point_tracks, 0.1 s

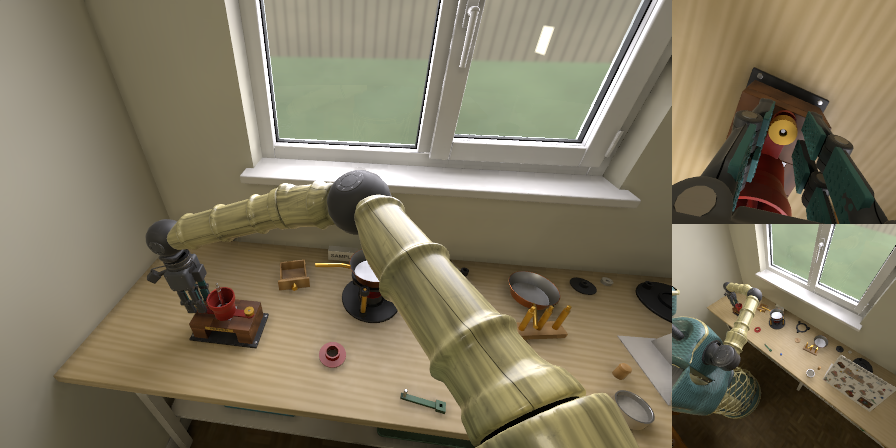R -386 219 856, 6 81 59, 1 -59 81, 30. Base. Camera 786, 0 -81 -59
0: (182.6, 270.1, 0.786)
1: (194.5, 307.9, 0.836)
2: (201.1, 293.8, 0.876)
base: (0.000, 0.000, 0.000)

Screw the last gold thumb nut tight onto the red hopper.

0: (182.6, 270.3, 0.786)
1: (198.6, 307.2, 0.837)
2: (197.1, 294.8, 0.875)
